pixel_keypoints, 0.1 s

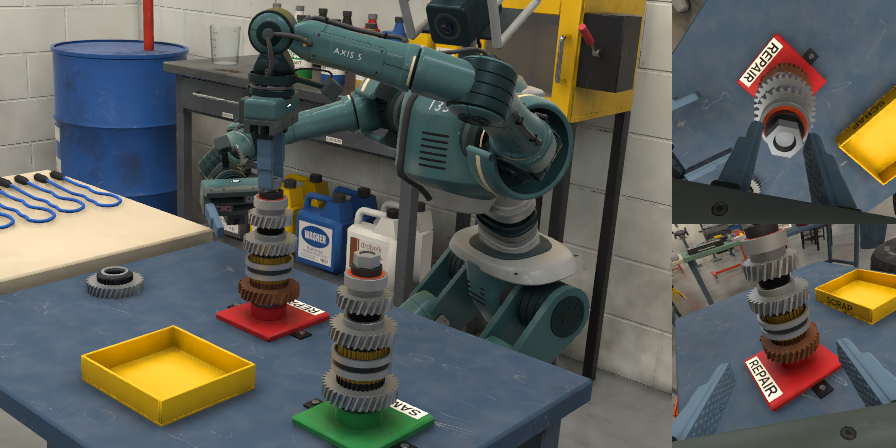R -138 5 1510, 33 53 -79, -94 6 -35, 90. L -94 -68 1370, -4 95 30, -25 28 -93, 37. Base. Camera 1362, 4 -96 -29

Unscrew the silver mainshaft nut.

R396448500 L437306500420432505448424495 B500500500
